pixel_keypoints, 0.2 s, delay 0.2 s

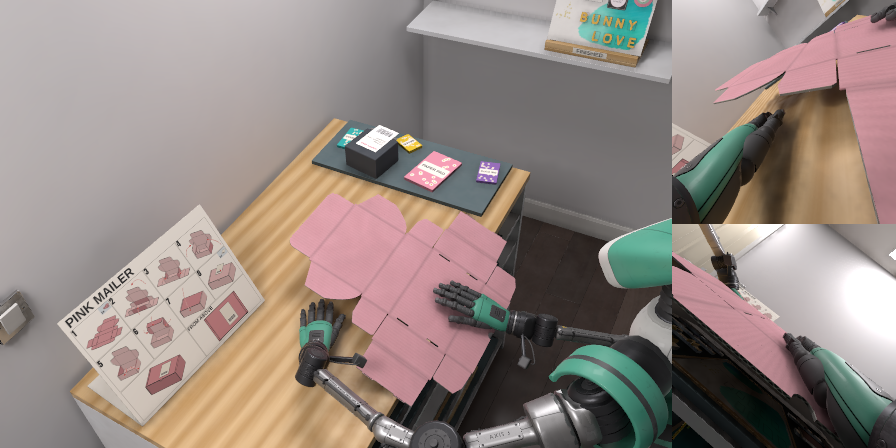R 293 244 1706, -71 23 66, -62 -65 -44, 30, tips 56 104 74, 26 144 96, 4 154 102, -17 145 98, -40 123 85. L -21 295 1645, 9 45 89, 1 89 -45, 30, tips 56 -104 75, 27 -144 97, 4 -154 102, -18 -144 97, -40 -123 85. Base. Camera 2173, -8 -72 -69

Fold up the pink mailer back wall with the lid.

R656631498620649498611635501t498500500i501500501r500500499l500499501 L491633521495673519495640521t500500500m500500500r500500500l500501501 B500500500
